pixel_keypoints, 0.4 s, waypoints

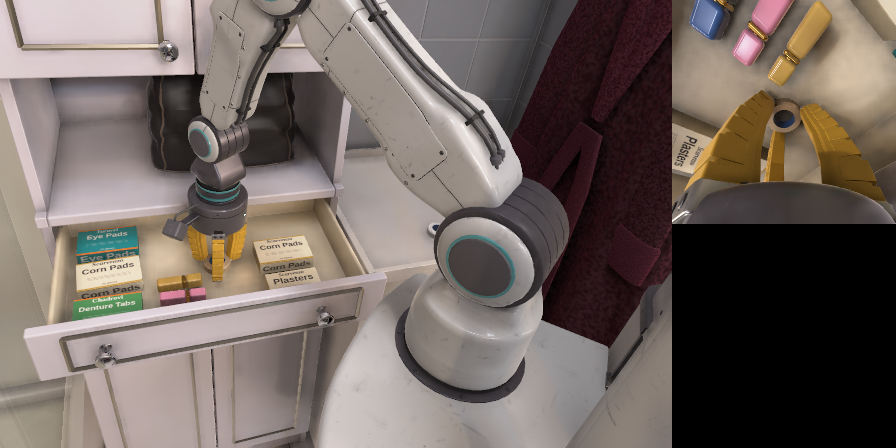R -197 64 858, -16 76 63, -93 -32 16, 37. Camera 1395, 11 -79 -61

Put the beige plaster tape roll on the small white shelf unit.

R383466495394558497369544495
